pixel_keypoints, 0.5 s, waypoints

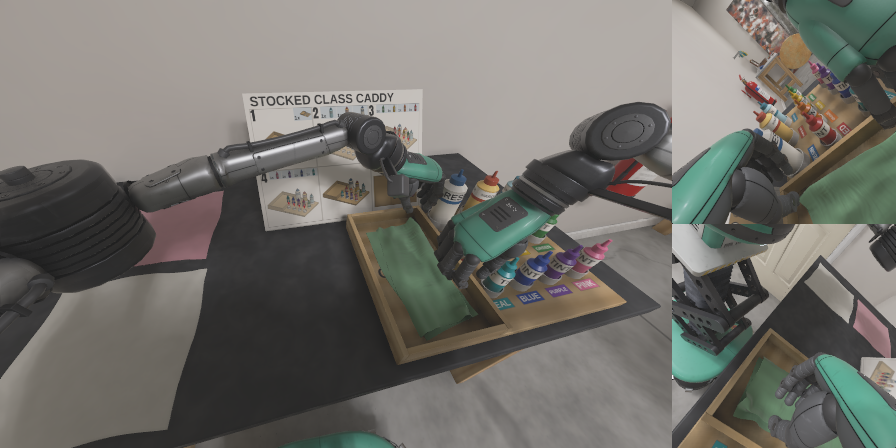R 213 81 351, 16 68 72, -96 28 -5, 20, tips 15 29 124, 21 64 125, 4 64 125, -12 65 121, -28 67 110. L 173 -39 471, 18 58 79, -96 30 0, 20, tips 15 -29 125, 21 -64 125, 4 -65 125, -12 -65 121, -27 -66 109. Base. Head -9 31. Camera 400, 3 -72 -69

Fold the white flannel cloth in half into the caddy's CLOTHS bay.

R652493466643566477607583472t500489500i500511500m500511500r500511500l500511500 L581395477560474478586463481t500511500i500489500m500489500r500489500l500489500 B500500500
